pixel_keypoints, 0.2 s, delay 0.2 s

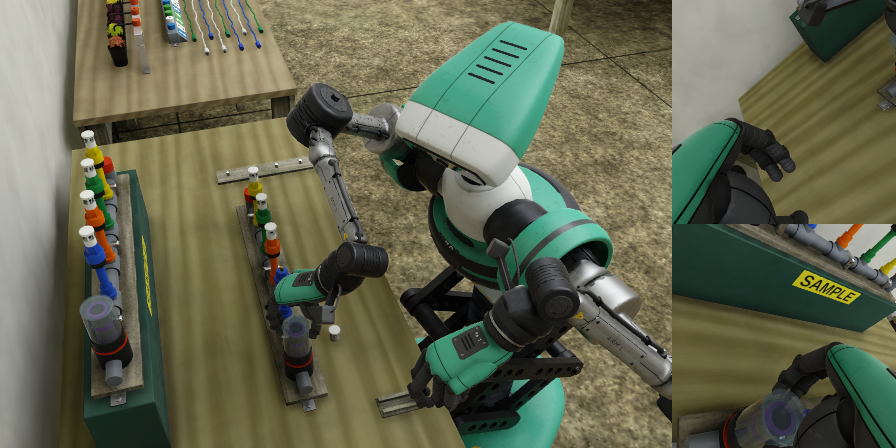R -71 181 1111, -4 74 67, -93 -26 24, 40, tips 11 16 124, 24 71 125, 6 71 125, -10 42 56, -22 42 51. L 150 228 881, 1 75 67, 97 -16 16, 35, tips 15 -22 124, 24 -72 125, 6 -72 125, -10 -40 66, -22 -39 59. Base. Camera 1001, -1 -75 -67

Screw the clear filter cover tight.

R458587496466667494451643504t509531492i498485496m500487495r500500500l501500500 L617665500628741500587754500t500501500i500499500m500501500r500500499l500500500 B500500500
